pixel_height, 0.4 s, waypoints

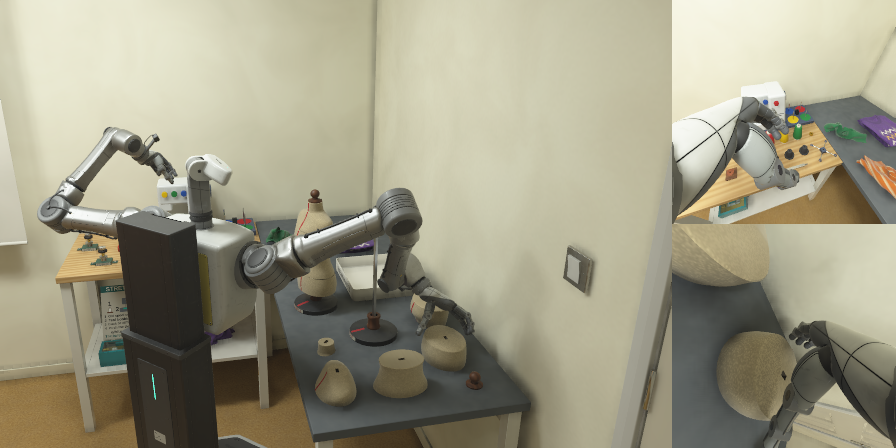R 330 917 1552, 3 80 -60, 98 8 15, 104, tips 6 -30 124, 25 131 122, 7 131 123, -11 132 118. L -616 580 2124, 55 83 12, 21 0 -98, 59, tips 12 -13 134, 25 -89 136, 7 -88 135, -11 -43 71. Base. Camera 985, 0 34 94, 100 0 0

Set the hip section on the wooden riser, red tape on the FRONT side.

R442339049501500500500t500500500i500499500m500500499r500500500 L171176405500500500501t500500500i500500500m500500500r500500500 B500500500
